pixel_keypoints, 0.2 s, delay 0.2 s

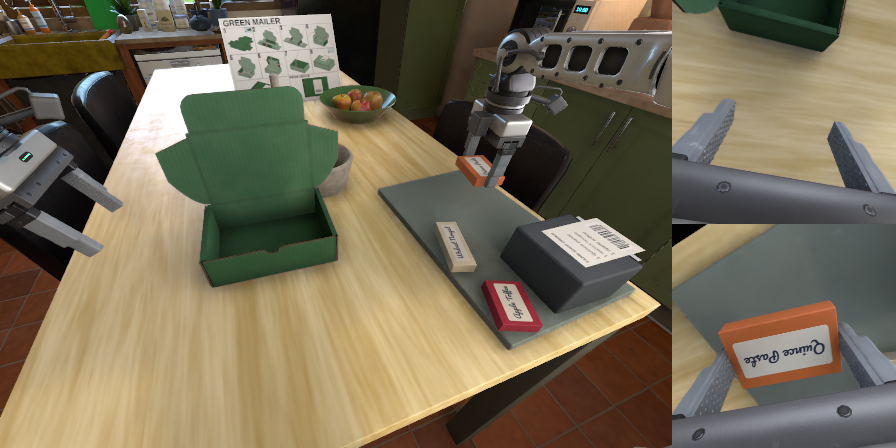R 294 -115 584, 0 74 67, 11 67 -73, 88. L -333 -1 400, 41 60 69, 26 64 -72, 85. Base. Head -15 42. Camera 398, 0 -74 -67

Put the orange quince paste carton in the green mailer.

R628324399598400415621442411 L162401500 B500500500
